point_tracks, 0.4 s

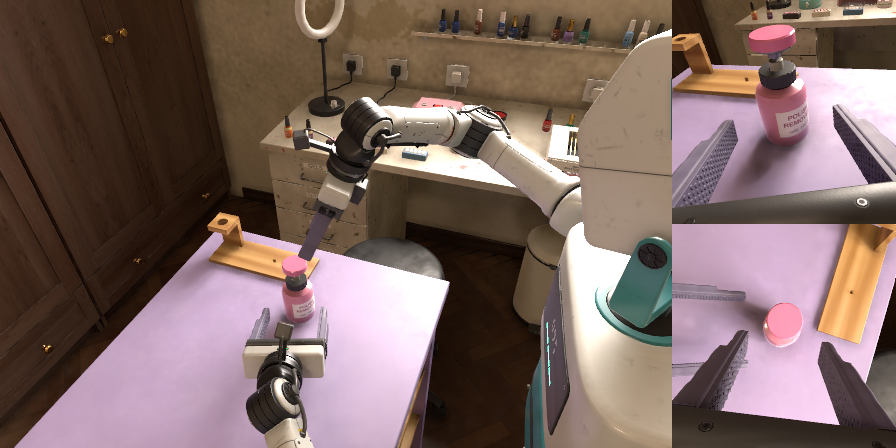R -43 26 912, -35 68 65, 21 -62 76, 72. L -78 175 949, 4 -32 95, 100 -3 -5, 99. Base. Camera 1594, -4 -78 -62
0: (333.9, 189.8, 0.835)
1: (304.9, 254.0, 0.877)
2: (317.2, 221.7, 0.947)
10: (285.5, 350.0, 0.836)
11: (324.9, 314.1, 0.947)
12: (262.9, 315.2, 0.952)
base: (0.000, 0.000, 0.000)

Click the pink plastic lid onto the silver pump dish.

done
